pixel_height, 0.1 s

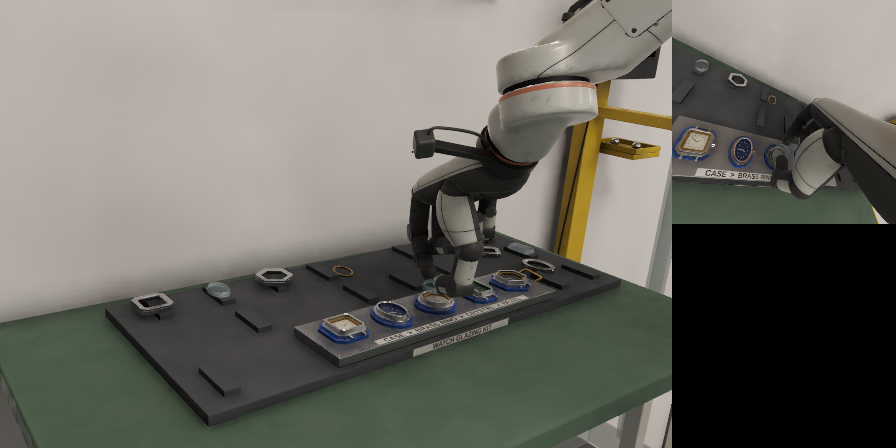R 140 321 784, -1 100 1, -28 -1 96, 11, tips 24 44 155, 25 88 157, 9 63 90, -15 60 80, -31 59 73. Base. Camera 370, 2 30 95, 100 -5 0

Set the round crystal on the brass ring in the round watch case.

R438287048499500499489t501509497i501492497m500500499r500500500l500500500 B500500500
